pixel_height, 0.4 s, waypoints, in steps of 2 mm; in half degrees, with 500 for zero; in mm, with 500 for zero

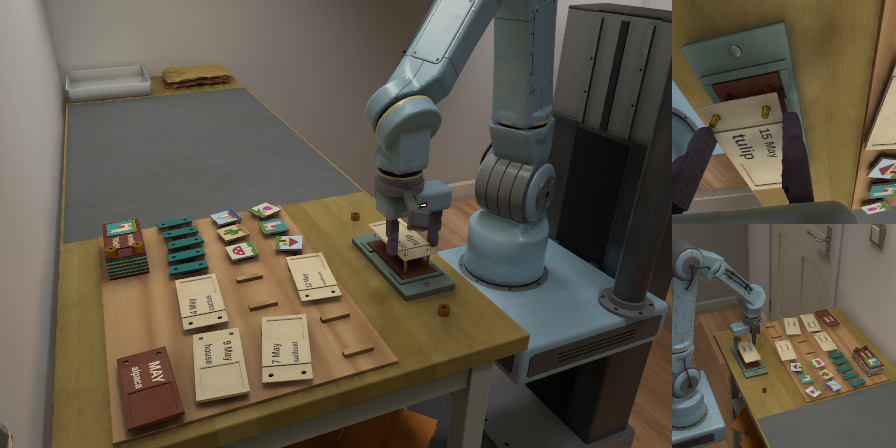R 85 407 732, -1 100 -1, -92 -1 -39, 57. Camera 1247, 0 45 89, 100 1 0

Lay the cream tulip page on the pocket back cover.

R395247417500500500495
